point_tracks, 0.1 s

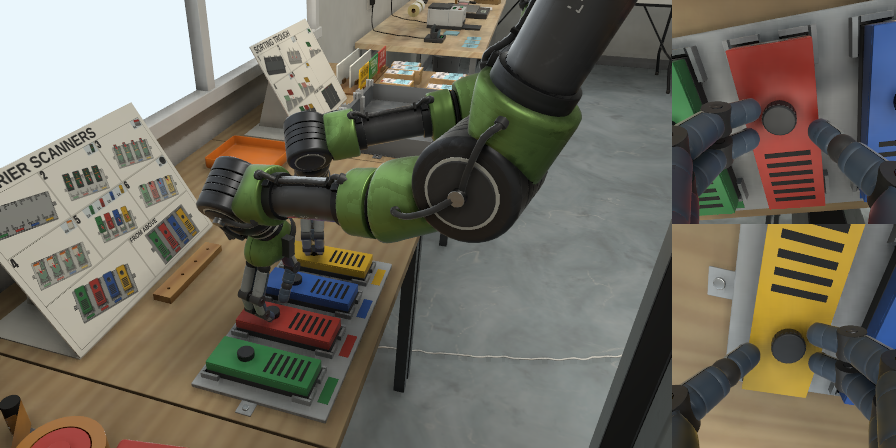R -41 32 1037, 2 88 48, -1 48 -88, 32, tips 0 -25 146, 12 24 146, -12 24 147. L -100 126 880, -1 87 48, 55 -40 73, 33, tips 0 26 146, 12 -24 146, -12 -24 147. Base. Camera 623, 0 -86 -52
0: (311.2, 182.0, 0.980)
1: (314.1, 233.1, 1.060)
2: (312.9, 247.0, 1.014)
3: (0.000, -0.025, 0.146)
4: (0.012, 0.024, 0.146)
5: (-0.012, 0.024, 0.147)
10: (268.8, 236.8, 0.822)
11: (282.7, 293.1, 0.900)
12: (262.0, 309.7, 0.861)
13: (0.000, 0.026, 0.146)
14: (0.012, -0.024, 0.146)
15: (-0.012, -0.024, 0.147)
base: (0.000, 0.000, 0.000)

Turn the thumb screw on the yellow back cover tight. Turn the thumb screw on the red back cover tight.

0: (308.8, 182.1, 0.979)
1: (304.6, 234.0, 1.056)
2: (318.7, 245.7, 1.018)
10: (266.3, 236.3, 0.824)
11: (272.5, 290.9, 0.906)
12: (269.3, 310.7, 0.860)
13: (0.000, 0.025, 0.146)
